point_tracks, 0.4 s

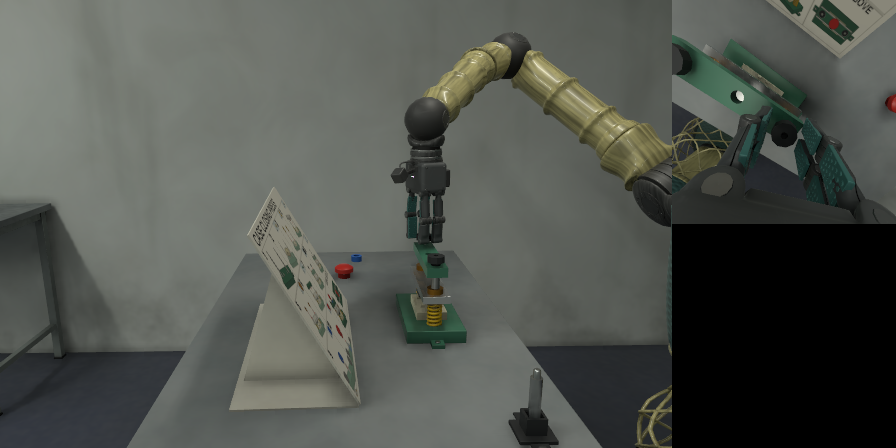R 184 17 1115, 1 97 22, -31 -21 93, 42. Camera 439, -2 -97 -22
0: (424.5, 173.6, 1.088)
1: (430.2, 234.3, 1.086)
2: (416.4, 227.7, 1.143)

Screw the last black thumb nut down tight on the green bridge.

0: (424.8, 173.8, 1.088)
1: (438.2, 232.2, 1.104)
2: (408.9, 230.0, 1.126)
